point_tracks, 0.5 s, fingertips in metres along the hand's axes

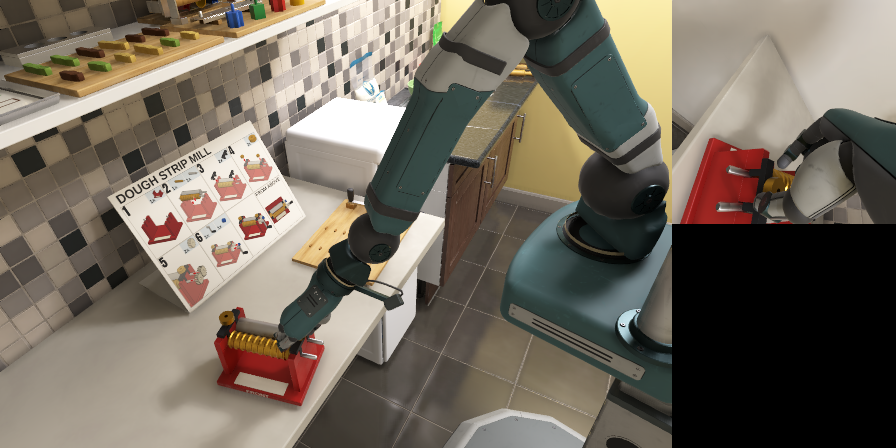R -66 192 760, -22 54 82, -75 44 -49, 21, tips 18 21 125, 15 71 125, 6 43 74. Base. Camera 1585, -8 -80 -59
0: (308.1, 309.1, 0.662)
1: (305.7, 329.1, 0.770)
2: (286.4, 342.8, 0.750)
3 thumb: (0.018, 0.021, 0.125)
4 index: (0.015, 0.071, 0.125)
5 middle: (0.006, 0.043, 0.074)
base: (0.000, 0.000, 0.000)

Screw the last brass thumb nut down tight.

0: (308.7, 304.3, 0.670)
1: (305.7, 325.3, 0.778)
2: (287.6, 337.6, 0.759)
3 thumb: (0.013, 0.023, 0.124)
base: (0.000, 0.000, -0.001)
